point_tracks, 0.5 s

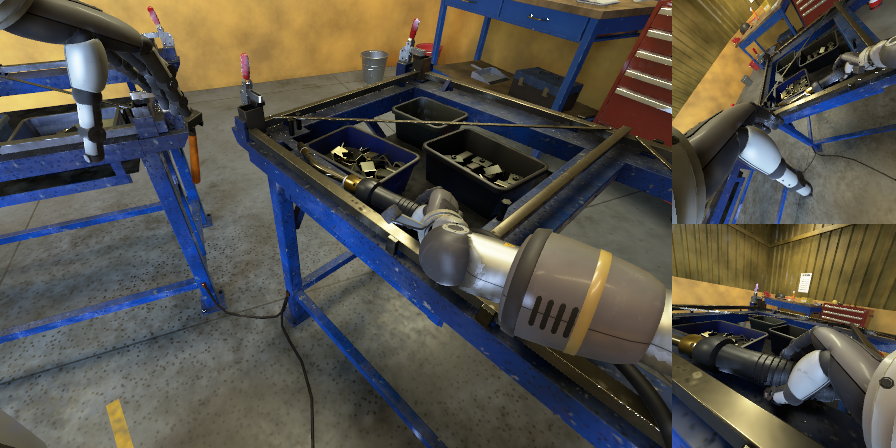R 141 -23 593, -26 12 96, 61 -75 26, 30, tips 13 10 105, 18 55 106, 3 51 106, -10 48 102, -23 75 92. L -181 -91 310, 0 74 67, -41 61 -68, 81, tips 13 10 103, 18 -89 104, 3 -90 105, -11 -90 102, -24 -88 86. Camera 521, 0 -74 -67
0: (455.0, 197.2, 0.478)
1: (406.2, 220.8, 0.587)
2: (421.6, 200.1, 0.600)
3: (0.013, 0.010, 0.105)
4: (0.018, 0.055, 0.106)
5: (0.003, 0.051, 0.106)
6: (-0.010, 0.048, 0.102)
7: (-0.023, 0.075, 0.092)
10: (73.2, -38.5, 0.230)
11: (91.8, 150.1, 0.276)
12: (180.2, 105.3, 0.344)
13: (0.013, 0.010, 0.103)
14: (0.018, -0.089, 0.104)
15: (0.003, -0.090, 0.105)
16: (-0.011, -0.090, 0.102)
17: (-0.024, -0.088, 0.086)

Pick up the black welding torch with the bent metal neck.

0: (454.2, 197.7, 0.478)
1: (408.7, 217.1, 0.589)
2: (418.4, 203.8, 0.597)
3: (0.015, 0.043, 0.096)
4: (0.017, 0.035, 0.099)
5: (0.004, 0.042, 0.101)
6: (-0.010, 0.045, 0.102)
10: (72.8, -38.8, 0.229)
11: (91.6, 149.9, 0.275)
12: (180.0, 105.1, 0.344)
